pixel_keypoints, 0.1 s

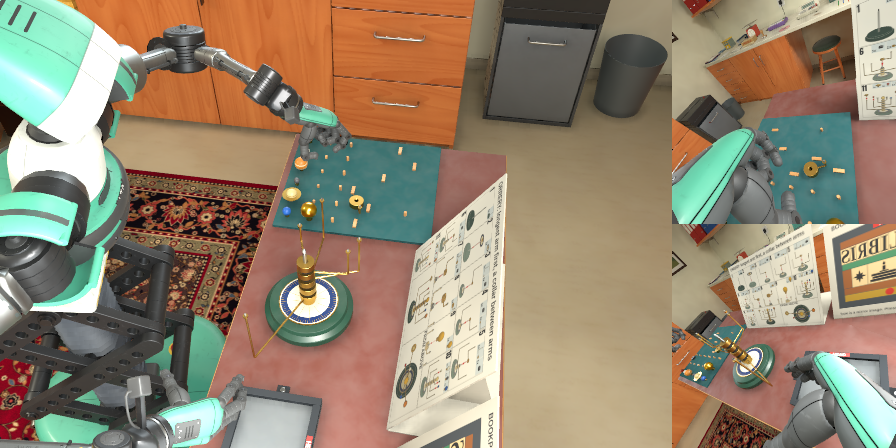R -214 249 1054, -14 -33 94, 97 16 19, 96, tips 15 -12 123, 21 106 124, 4 106 125, -13 107 122, -28 104 102. L -21 -145 1416, 10 78 62, -91 32 -25, 20, tips 16 -22 106, 17 -70 107, 6 -44 73, -10 -40 65, -21 -39 59. Base. Camera 1869, -2 -67 -74

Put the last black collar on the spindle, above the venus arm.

R362798500t500500500i500500500r500500500 L487314534484390531503380534t500500501i499497501m500500501r500500500l500500500 B500500500
